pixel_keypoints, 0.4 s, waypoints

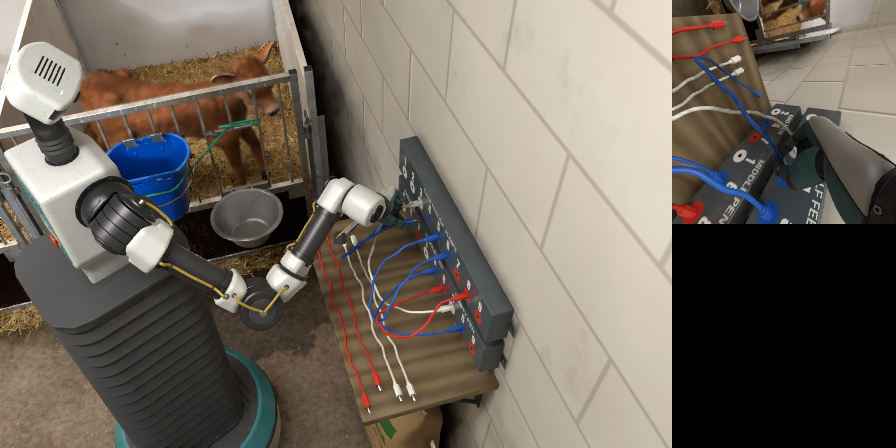R 164 -4 1528, 72 43 55, -25 -58 78, 1, tips 15 37 123, 16 60 125, 7 46 62, -11 43 55, -22 42 51. Base. Camera 1350, -5 -67 -74

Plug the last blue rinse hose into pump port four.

R537463504572499505570493501t501518493i504480492m500500500r500500500l500500500 B500500500
